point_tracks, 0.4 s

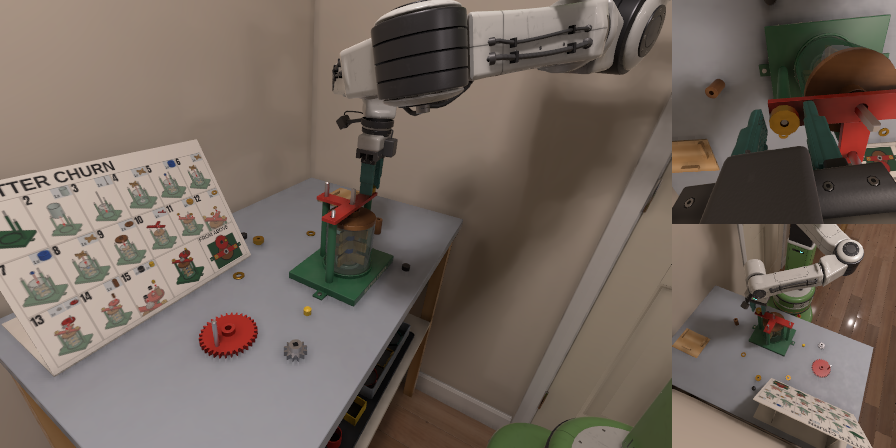R 79 -88 785, -6 89 46, -43 39 -81, 40. Base. Camera 472, 6 -88 -46
0: (375.1, 132.8, 0.730)
1: (373.4, 181.2, 0.809)
2: (364.5, 188.9, 0.760)
base: (0.000, 0.000, 0.000)

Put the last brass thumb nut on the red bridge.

0: (363.1, 117.5, 0.727)
1: (360.3, 166.8, 0.811)
2: (355.4, 175.2, 0.754)
